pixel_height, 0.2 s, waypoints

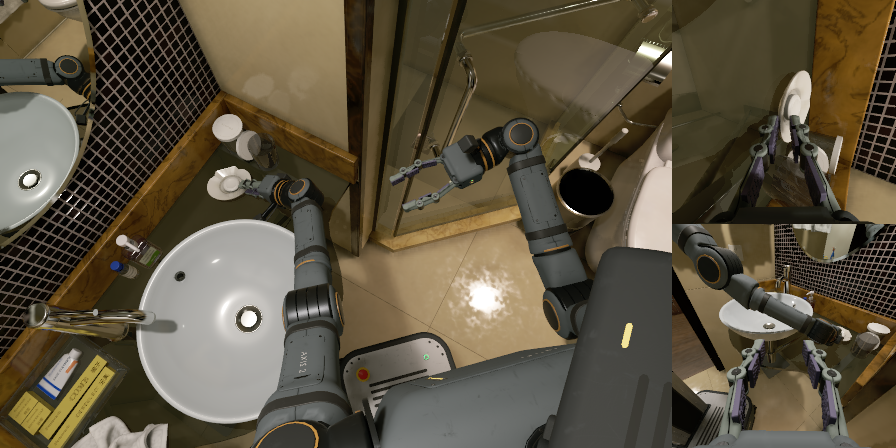R 104 712 332, -90 25 -34, -35 0 94, 51. L -276 935 456, -75 55 37, -48 -84 27, 15. Camera 966, -4 94 35, 100 5 0

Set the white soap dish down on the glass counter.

R404191254 L251187042501500499500
